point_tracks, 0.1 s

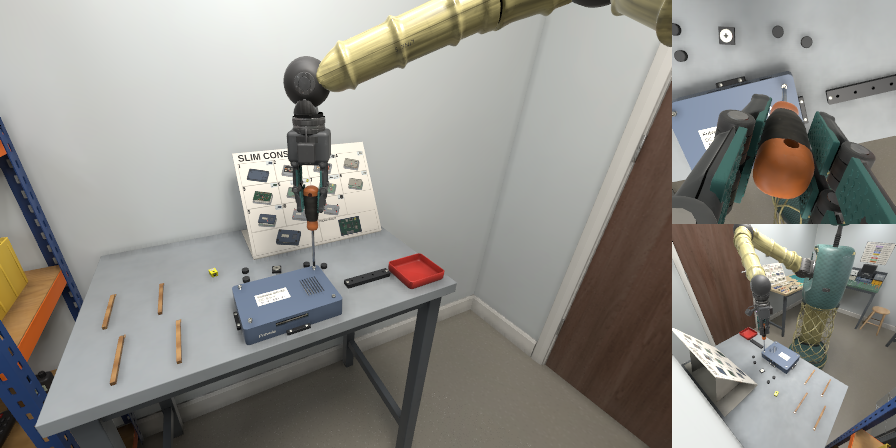R -53 -51 665, 0 90 44, 100 4 -7, 31. Base. Camera 472, 1 -90 -44
0: (308.7, 143.1, 0.613)
1: (299.0, 198.8, 0.667)
2: (322.3, 199.6, 0.664)
base: (0.000, 0.000, 0.000)

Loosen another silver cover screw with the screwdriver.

0: (308.0, 145.7, 0.615)
1: (302.1, 199.6, 0.677)
2: (317.9, 203.4, 0.658)
